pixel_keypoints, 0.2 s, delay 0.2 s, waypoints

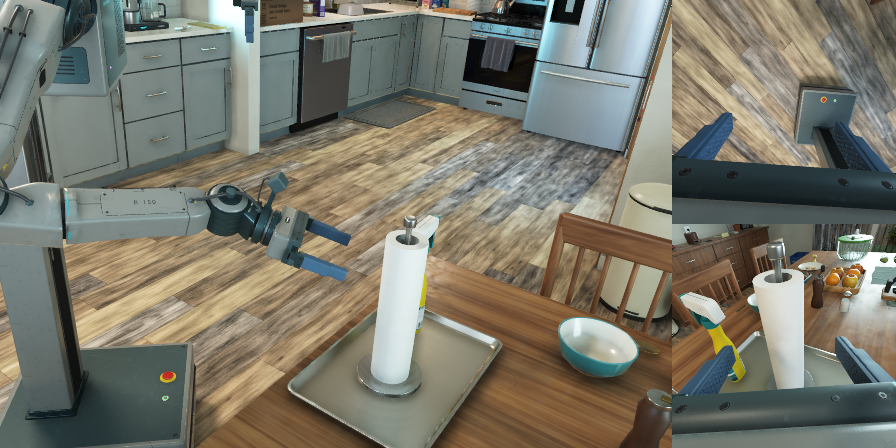R 9 53 973, 92 37 11, -7 44 -90, 110. L -254 -551 1669, -7 90 44, 17 44 -88, 110. Camera 728, 6 -90 -44

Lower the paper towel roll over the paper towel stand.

R437503499504515499500571499 L413153500
